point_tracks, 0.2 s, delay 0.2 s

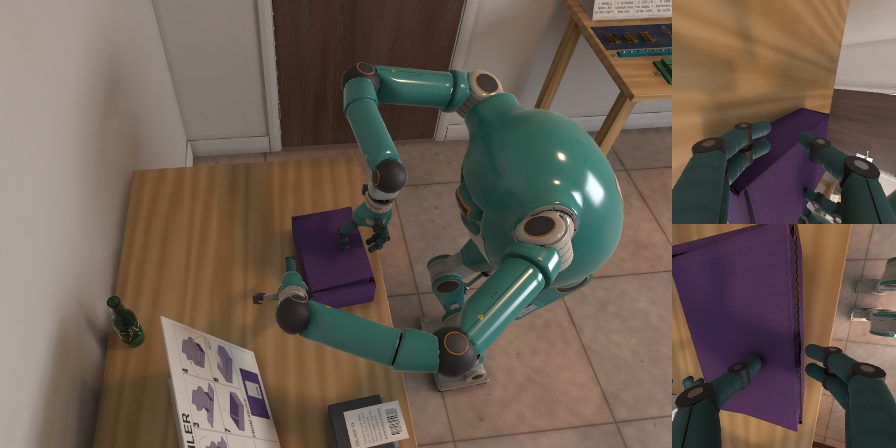R 56 49 1325, -24 63 73, 94 -1 33, 48, tips 0 -34 145, 12 31 147, -12 31 147. L -103 123 1268, -10 -21 97, -6 -97 -22, 29, tips 0 24 146, 12 -22 146, -12 -22 147. Base. Camera 1172, 3 -62 -79
0: (372.7, 210.8, 1.237)
1: (344.8, 243.6, 1.314)
2: (371.1, 242.8, 1.336)
3: (0.000, -0.034, 0.145)
4: (0.012, 0.031, 0.147)
5: (-0.012, 0.031, 0.147)
10: (291.9, 293.5, 1.152)
11: (289.7, 265.8, 1.263)
12: (291.3, 286.3, 1.274)
13: (0.000, 0.024, 0.146)
14: (0.012, -0.022, 0.146)
15: (-0.012, -0.022, 0.147)
base: (0.000, 0.000, 0.000)

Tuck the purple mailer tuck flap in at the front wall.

0: (370.2, 214.7, 1.244)
1: (346.3, 247.3, 1.327)
2: (372.7, 245.1, 1.344)
3: (0.000, -0.033, 0.146)
4: (0.012, 0.032, 0.147)
5: (-0.012, 0.032, 0.147)
10: (294.2, 298.0, 1.091)
11: (291.8, 268.4, 1.202)
12: (293.5, 290.1, 1.213)
13: (0.000, 0.024, 0.145)
14: (0.012, -0.023, 0.146)
15: (-0.012, -0.024, 0.147)
